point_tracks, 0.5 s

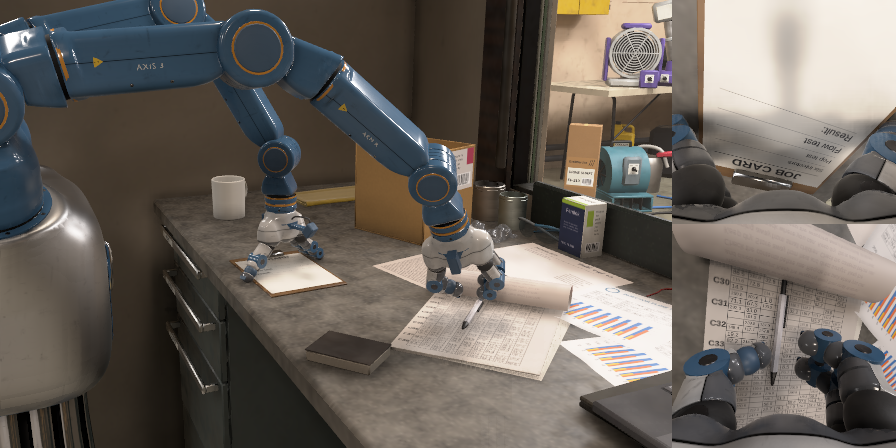R 212 100 1156, 34 78 52, 92 -16 -36, 22, tips 0 -23 108, 15 21 110, -15 21 110. L -104 84 1405, 0 96 28, -63 22 -75, 115, tips 0 92 100, 15 -91 103, -16 -93 101. Camera 464, 1 -96 -27
0: (449.2, 227.0, 1.093)
1: (456.0, 287.7, 1.163)
2: (481.8, 284.4, 1.148)
3: (0.000, -0.023, 0.108)
4: (0.015, 0.021, 0.110)
5: (-0.015, 0.021, 0.110)
10: (279.8, 206.3, 1.372)
11: (256.3, 275.8, 1.355)
12: (304.3, 257.7, 1.455)
13: (0.000, 0.092, 0.100)
14: (0.015, -0.091, 0.103)
15: (-0.016, -0.093, 0.101)

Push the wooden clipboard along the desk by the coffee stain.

0: (449.3, 227.0, 1.094)
1: (456.0, 287.8, 1.163)
2: (482.0, 284.4, 1.148)
4: (0.015, 0.021, 0.109)
5: (-0.015, 0.021, 0.109)
10: (277.6, 188.2, 1.372)
11: (253.0, 257.3, 1.360)
12: (302.7, 239.8, 1.456)
14: (0.015, -0.071, 0.117)
15: (-0.016, -0.091, 0.102)
